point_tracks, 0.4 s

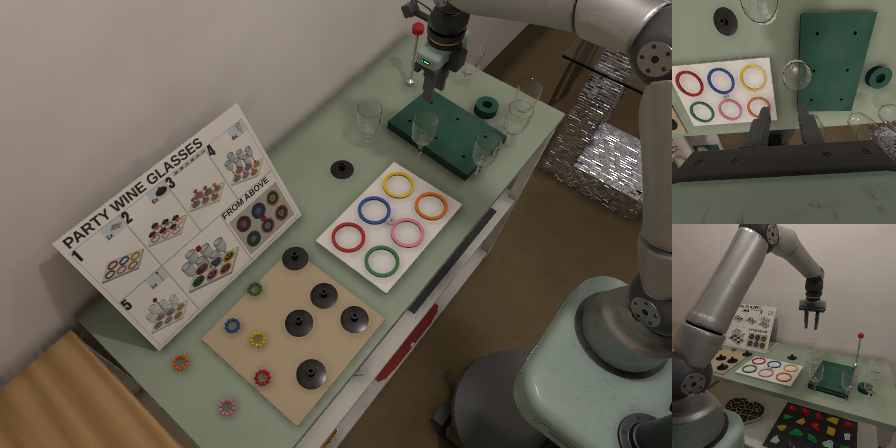R 202 -277 1025, 1 53 85, 64 -65 40, 34. Camera 976, -1 -53 -85
0: (443.1, 39.5, 0.923)
1: (425.4, 95.8, 1.014)
2: (440.2, 81.5, 1.036)

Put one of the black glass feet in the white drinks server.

0: (401.2, 69.3, 0.977)
1: (388.1, 120.2, 1.068)
2: (402.6, 106.1, 1.089)
